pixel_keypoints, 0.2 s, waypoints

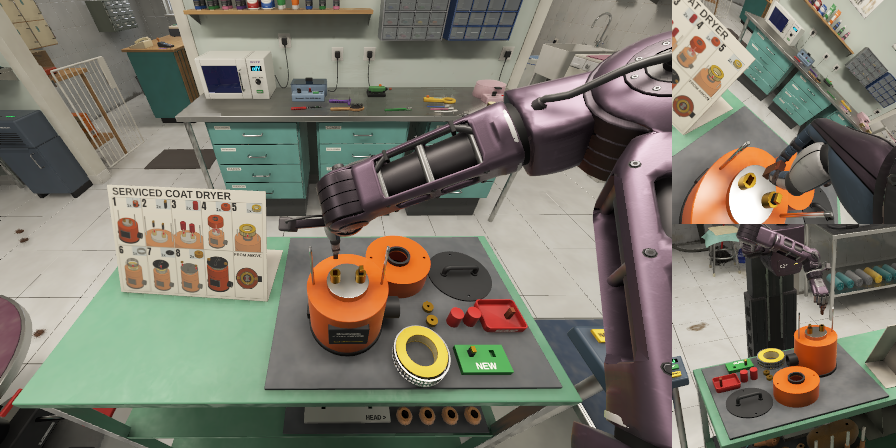R 0 39 511, 0 75 66, -1 -66 75, 2, tips 13 28 104, 13 48 106, 5 37 55, -8 34 50, -17 33 45. Base. Camera 653, 0 -75 -66

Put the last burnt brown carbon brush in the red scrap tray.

R521421448518512460518503453t502516494i503484493m500500499r499501498l500500499 B500500500
